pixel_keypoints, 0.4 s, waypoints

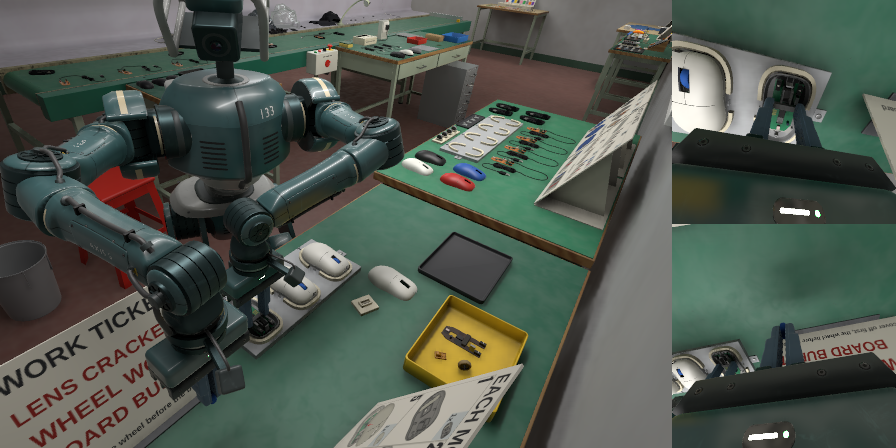R -170 224 527, -8 81 58, -62 41 -67, 6. L -150 167 729, -7 82 57, -62 41 -66, 29. Base. Camera 601, 7 -82 -57

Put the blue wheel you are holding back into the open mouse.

R363660501379738498366755504 L415559501406647494432617508 B500500500
